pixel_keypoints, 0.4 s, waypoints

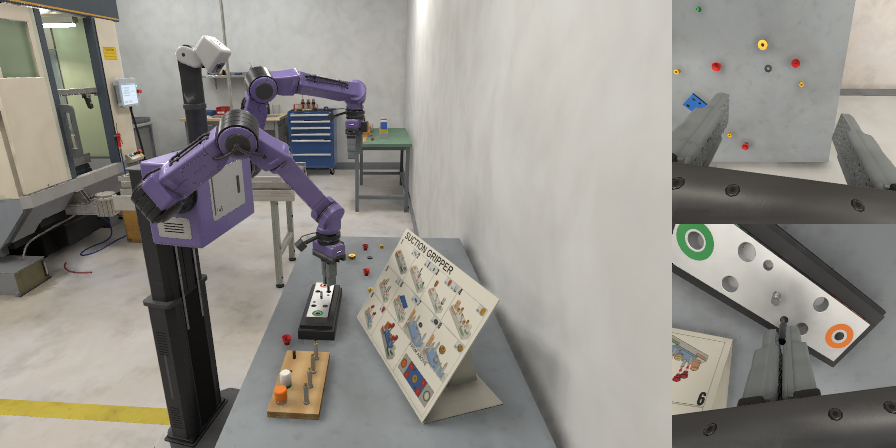R -19 166 1270, 2 94 34, -63 -25 73, 7. L 71 -261 1583, 2 94 34, 27 -33 90, 94. Base. Camera 689, -2 -94 -34

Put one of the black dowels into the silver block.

R492532504494590506491587501 L518343500 B500500500
